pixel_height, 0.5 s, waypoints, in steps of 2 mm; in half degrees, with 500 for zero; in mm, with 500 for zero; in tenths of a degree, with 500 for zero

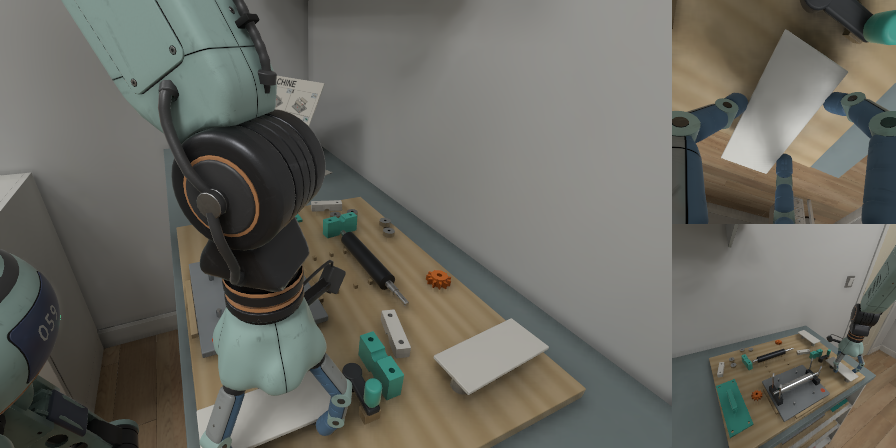R -49 336 210, 0 100 0, 41 0 -91, 78, tips 0 -45 148, 41 24 147, -42 24 147. Base. Camera 1237, 1 49 87, 100 -3 0

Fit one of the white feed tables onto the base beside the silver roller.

R275414451500500500484t500507499i498493499m503494499 B500500500
